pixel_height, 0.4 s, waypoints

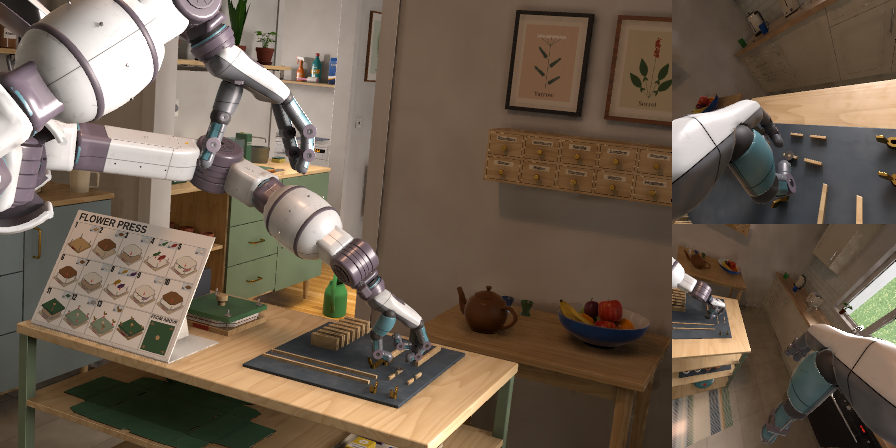R -112 155 1305, 1 100 -1, 94 -1 33, 119, tips 21 -14 152, 30 130 154, 6 130 155. L 194 655 1883, 0 100 0, -97 0 -23, 14, tips 24 -34 134, 26 -83 135, 9 -55 92. Base. Camera 687, 2 18 98, 100 -8 0

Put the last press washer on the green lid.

R252158532t500500500i500500500m500500500 L399368016500500500501t500500500i501501500m500500500 B500500500
